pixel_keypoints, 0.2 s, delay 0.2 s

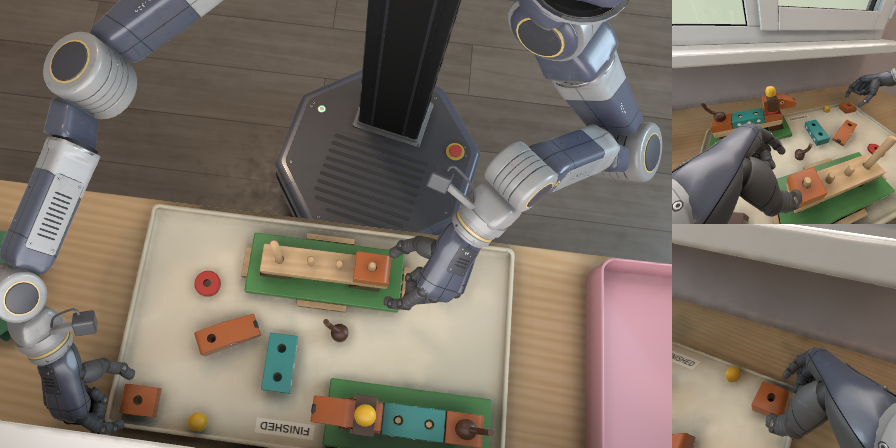R -316 258 946, 46 31 83, -12 95 -29, 37, tips 15 11 124, 15 82 125, 6 44 75, -10 40 66, -22 39 60. L 84 77 931, -59 16 80, 13 -95 28, 37, tips 15 -11 124, 15 -82 125, 7 -43 74, -10 -41 66, -21 -39 60. Base. Camera 1053, 0 -29 -96

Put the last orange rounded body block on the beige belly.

R235750526302736522295788524t500504500i500495500m500500500r500500500l500500500 L617565500558547501554608499t500500500i500500500m500500500r500500500l500500500 B500500500
